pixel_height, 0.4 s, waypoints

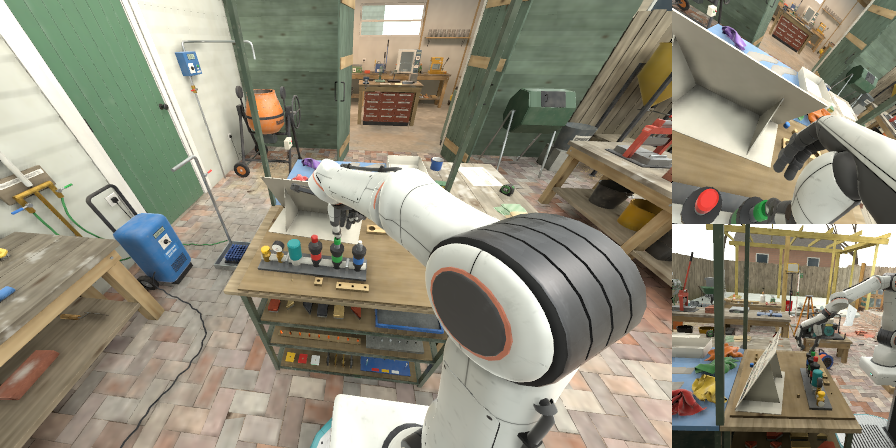R 22 516 597, -1 100 0, 42 1 91, 38, tips 21 36 176, 34 96 178, 9 95 178, -14 57 94, -30 56 84. Base. Head 6 40. Camera 711, 0 64 77, 100 0 0

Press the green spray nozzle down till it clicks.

R341227197500500499480t500503501i500499500m499499501r500500500l500500500 B500500500
